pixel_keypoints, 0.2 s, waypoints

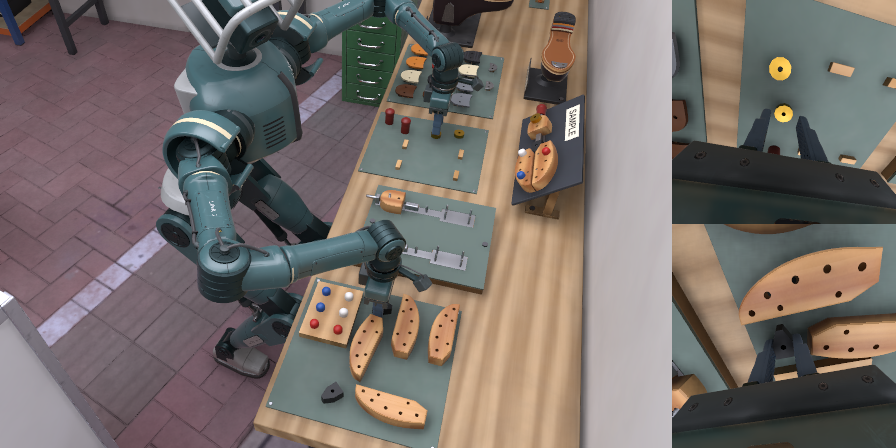R 92 170 1252, 1 67 74, -28 72 -64, 25. L 275 -267 1612, 1 67 74, -28 71 -64, 37. Base. Camera 1058, -1 -67 -74

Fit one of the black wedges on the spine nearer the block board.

R545559489545602488541622493 B500500500
